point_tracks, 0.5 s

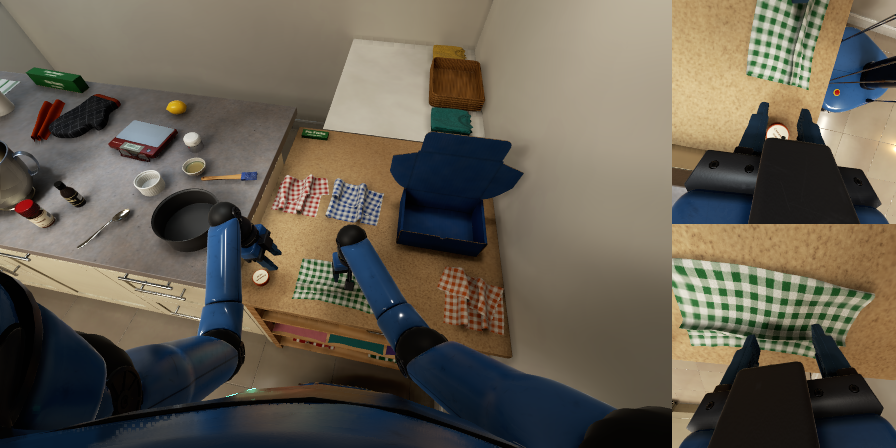R 40 163 941, 0 56 83, 99 -11 7, 70. L -186 107 890, 39 56 74, -12 82 -56, 40. Base. Head 7 56. Camera 949, 0 -56 -83
0: (348.9, 256.8, 0.842)
1: (333.6, 276.2, 0.938)
2: (361.4, 272.6, 0.944)
10: (249.0, 237.9, 0.802)
11: (270.5, 267.6, 0.874)
12: (275.3, 250.0, 0.907)
base: (0.000, 0.000, 0.000)
head: (0.120, 0.979)

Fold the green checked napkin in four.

0: (340.8, 256.0, 0.857)
1: (326.6, 271.9, 0.959)
2: (354.2, 275.2, 0.953)
10: (245.6, 235.3, 0.807)
11: (270.0, 264.7, 0.875)
12: (274.8, 247.2, 0.908)
